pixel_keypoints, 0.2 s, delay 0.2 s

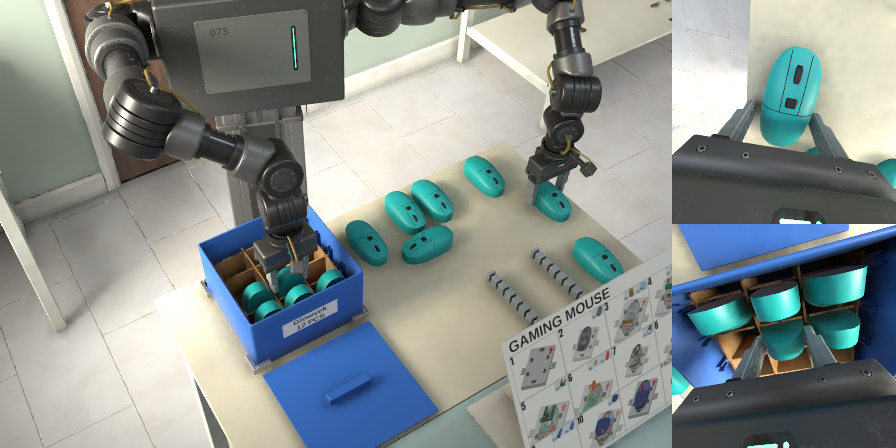R -92 107 1469, 1 67 74, -85 39 -35, 54. L 483 -72 1741, 2 67 74, -87 37 -32, 74. Base. Camera 2078, -2 -68 -73

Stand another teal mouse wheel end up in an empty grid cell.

R448522502466572501437593503 L716396502690464501722442501 B500500500
